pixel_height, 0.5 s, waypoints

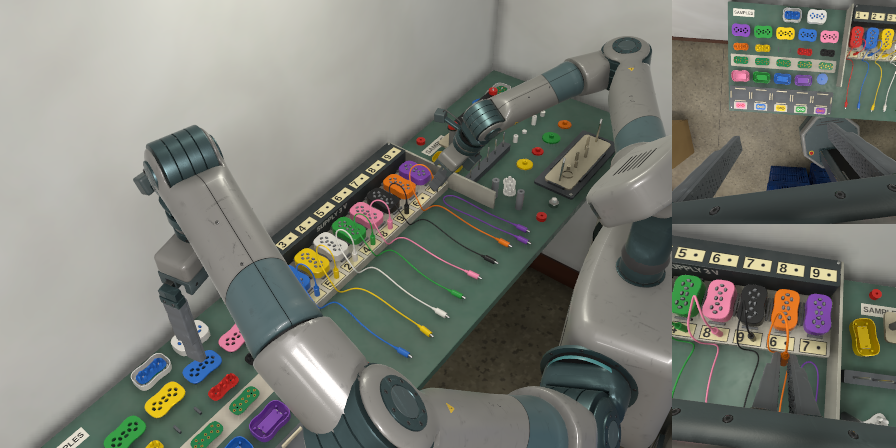R 172 1161 1299, -32 91 27, 66 1 75, 11. L -196 742 590, 0 100 0, 48 0 88, 128. Base. Camera 1264, -5 70 71, 100 7 0

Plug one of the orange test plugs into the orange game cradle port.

R426187065527499529489 L225312522 B500500500
